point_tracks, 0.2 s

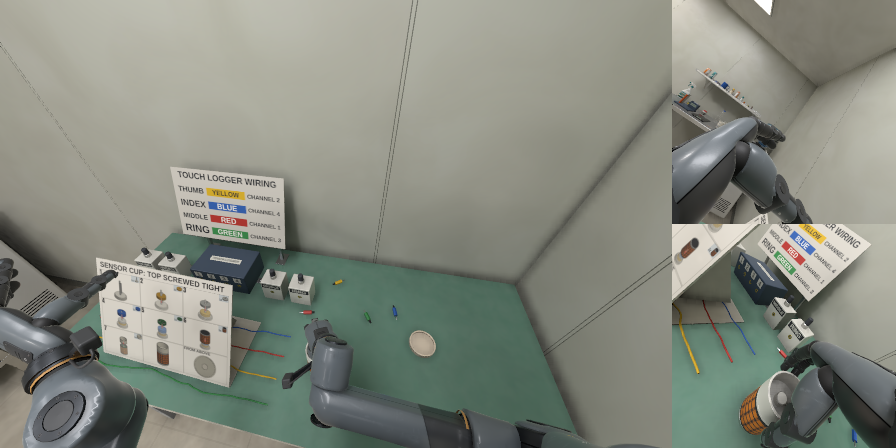R -52 337 652, 0 75 66, -28 -63 72, 79, tips 15 -2 123, 28 94 124, 6 94 124, -13 41 63. L -433 79 383, -25 -60 76, 90 15 42, 96, tips 17 13 122, 29 -106 123, 6 -107 125, -18 -107 121. Base. Camera 778, 0 -76 -65
0: (313.0, 327.9, 0.573)
1: (320.1, 368.9, 0.616)
2: (311.8, 331.4, 0.688)
3: (0.015, -0.002, 0.123)
4: (0.028, 0.094, 0.124)
5: (0.006, 0.094, 0.124)
6: (-0.013, 0.041, 0.063)
10: (-2.3, 349.8, 0.292)
11: (106.3, 275.8, 0.407)
12: (4.7, 271.0, 0.359)
13: (0.017, 0.013, 0.122)
14: (0.029, -0.106, 0.123)
15: (0.006, -0.107, 0.125)
16: (-0.018, -0.107, 0.121)
base: (0.000, 0.000, 0.000)

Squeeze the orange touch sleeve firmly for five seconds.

0: (313.0, 328.0, 0.573)
1: (320.1, 369.0, 0.616)
2: (311.8, 331.5, 0.688)
3: (0.016, 0.000, 0.123)
4: (0.028, 0.095, 0.124)
6: (-0.013, 0.040, 0.066)
10: (-2.3, 350.0, 0.292)
11: (106.3, 275.8, 0.407)
12: (4.7, 271.1, 0.359)
